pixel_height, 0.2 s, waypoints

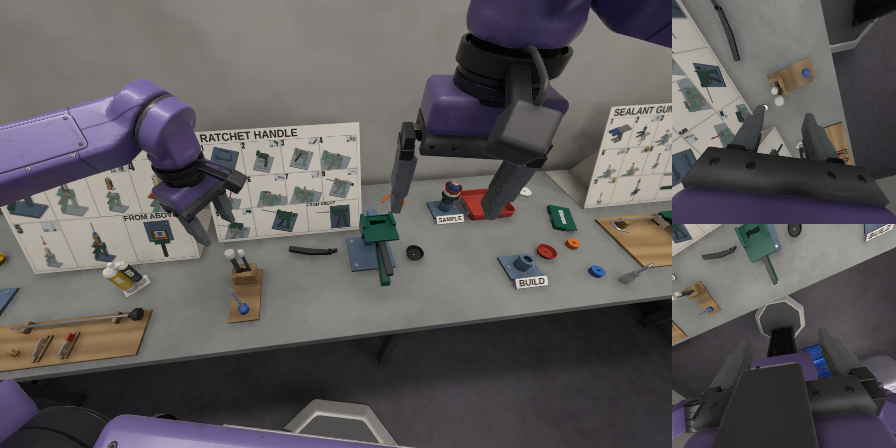R 122 205 209, 0 100 0, 100 0 -10, 94. L -228 373 310, 0 100 0, -46 0 -89, 53. Base. Camera 607, 0 76 65, 100 0 0

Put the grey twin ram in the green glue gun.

R443200402 L218234199500453500492 B500500500
